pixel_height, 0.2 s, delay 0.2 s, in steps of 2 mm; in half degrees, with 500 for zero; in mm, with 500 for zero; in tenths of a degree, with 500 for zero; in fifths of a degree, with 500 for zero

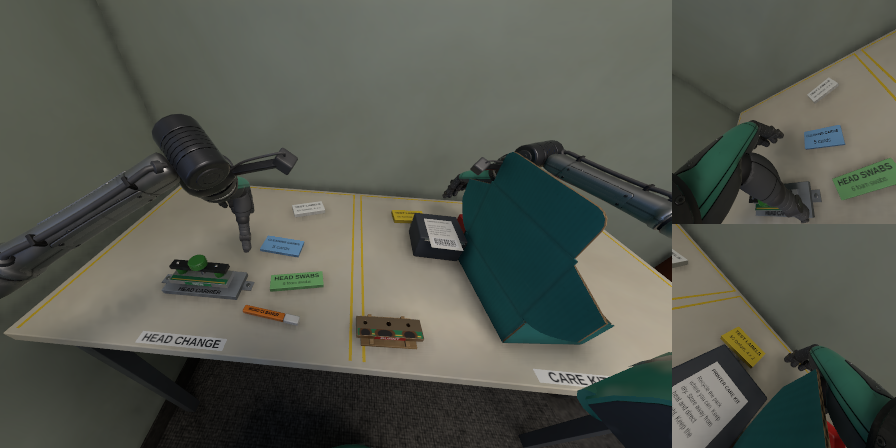R 366 357 525, 0 100 1, -20 -1 98, 96, tips 15 -12 123, 21 106 124, 4 106 125, -13 107 122, -28 104 102. L -168 301 346, 0 100 0, 26 0 -96, 96, tips 15 12 123, 21 -106 124, 4 -106 125, -13 -107 122, -28 -104 102. Base. Head -15 32. Camera 1284, 3 64 77, 100 -4 0

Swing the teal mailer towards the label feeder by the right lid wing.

R458205463t500500500 L246224491 B505507506
